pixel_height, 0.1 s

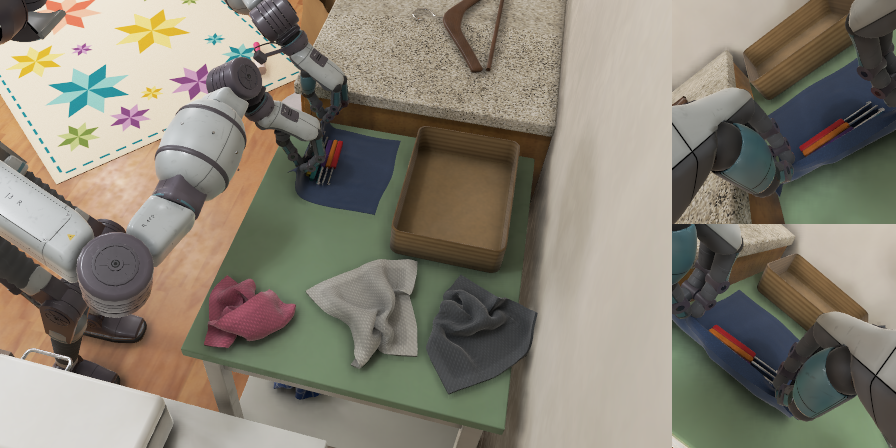R -84 1006 1046, 0 100 0, 100 0 -9, 0, tips 22 55 150, 30 67 153, 6 67 153. L -35 1007 1209, -1 100 0, -96 -1 29, 0, tips 22 -53 151, 30 -68 154, 6 -65 152. Camera 1079, 0 76 65, 100 1 0

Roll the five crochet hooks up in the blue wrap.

R302160075500500500500t502511495i500489495m500496498 L325112074t502485494i499512495m500502499
